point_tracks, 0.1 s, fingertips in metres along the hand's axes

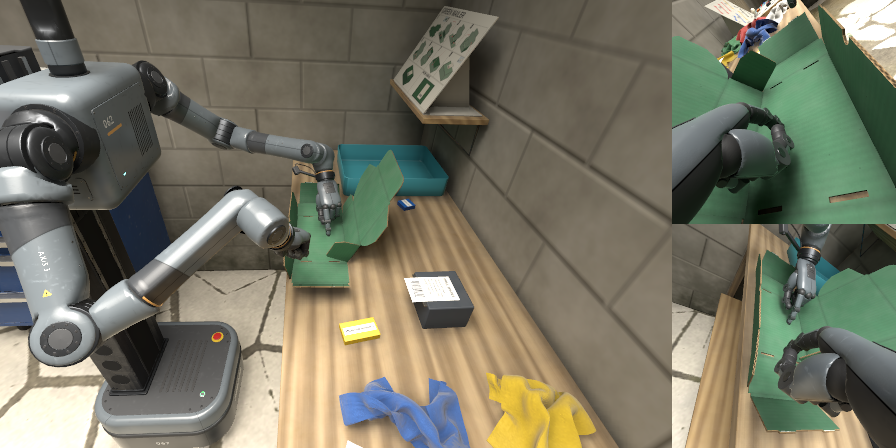R -112 96 809, -4 80 59, 40 -53 75, 0, tips 35 78 94, 30 111 121, 6 40 65, -13 38 59. L -35 -6 1110, -4 84 54, -36 -52 77, 0, tips 36 -77 94, 30 -110 121, 6 -40 65, -13 -38 59. Base. Camera 662, 5 -80 -59
0: (286.6, 222.6, 0.738)
1: (286.9, 264.8, 0.802)
2: (291.0, 259.7, 0.817)
3 thumb: (0.035, 0.078, 0.094)
4 index: (0.030, 0.111, 0.121)
5 middle: (0.006, 0.040, 0.065)
6 ring: (-0.013, 0.038, 0.059)
10: (325.6, 189.0, 1.044)
11: (323.5, 219.5, 1.117)
12: (325.5, 222.6, 1.102)
13 thumb: (0.036, -0.077, 0.094)
14 index: (0.030, -0.110, 0.121)
15 middle: (0.006, -0.040, 0.065)
16 ring: (-0.013, -0.038, 0.059)
base: (0.000, 0.000, 0.000)

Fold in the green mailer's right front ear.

0: (273.7, 227.8, 0.735)
1: (275.1, 270.0, 0.798)
2: (278.4, 264.5, 0.813)
4 index: (0.029, 0.110, 0.120)
10: (325.3, 192.7, 1.049)
11: (322.7, 221.8, 1.126)
12: (324.7, 225.1, 1.111)
14 index: (0.028, -0.097, 0.124)
